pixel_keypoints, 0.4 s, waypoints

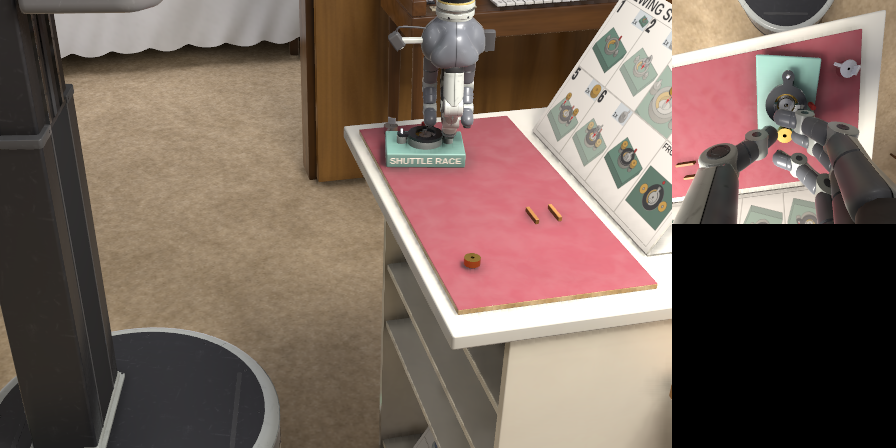R 186 -173 1539, 1 86 51, 2 -51 86, 17, tips 0 -20 176, 30 -4 167, 0 20 177, -30 -4 167. Base. Camera 717, -1 -86 -51

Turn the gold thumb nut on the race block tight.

R616240499610347504613340495t500505498i500500500m500493498r500500500 B500500500
